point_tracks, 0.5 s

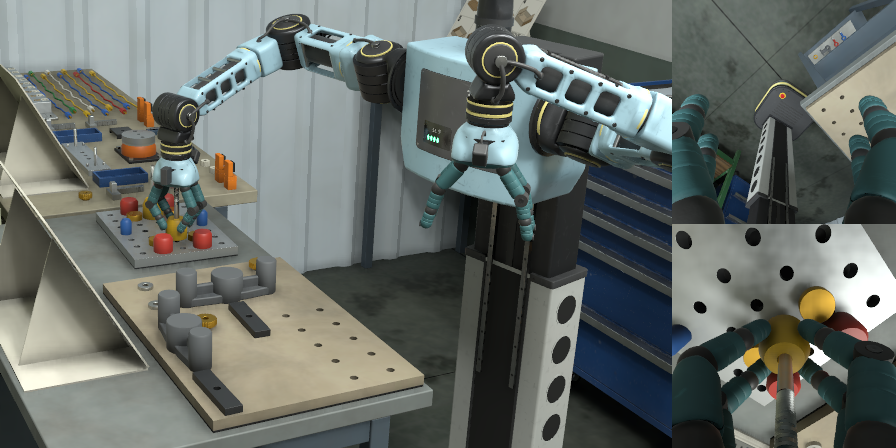R -312 -4 2188, -5 94 35, 95 15 -28, 20, tips 19 -17 130, 19 18 131, -19 19 130, -19 -18 130. L 187 -5 1475, -5 94 35, -97 -12 20, 112, tips 19 66 131, 19 -66 131, -19 -66 131, -19 66 131. Base. Camera 831, 5 -94 -35
0: (175.1, 162.2, 2.146)
1: (166.0, 219.3, 2.193)
2: (184.5, 222.4, 2.182)
3: (0.019, -0.017, 0.130)
4: (0.019, 0.018, 0.131)
5: (-0.019, 0.019, 0.130)
6: (-0.019, -0.018, 0.130)
10: (485.9, 131.2, 1.433)
11: (427.8, 213.1, 1.488)
12: (527.6, 225.4, 1.462)
13: (0.019, 0.066, 0.131)
14: (0.019, -0.066, 0.131)
15: (-0.019, -0.066, 0.131)
16: (-0.019, 0.066, 0.131)
base: (0.000, 0.000, 0.000)

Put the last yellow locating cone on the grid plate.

0: (175.9, 165.6, 2.147)
1: (170.0, 223.2, 2.192)
2: (181.6, 225.2, 2.185)
3: (0.018, -0.012, 0.128)
4: (0.020, 0.007, 0.126)
5: (-0.018, 0.008, 0.126)
6: (-0.018, -0.007, 0.126)
10: (486.0, 131.1, 1.433)
11: (427.9, 213.0, 1.488)
12: (527.7, 225.3, 1.462)
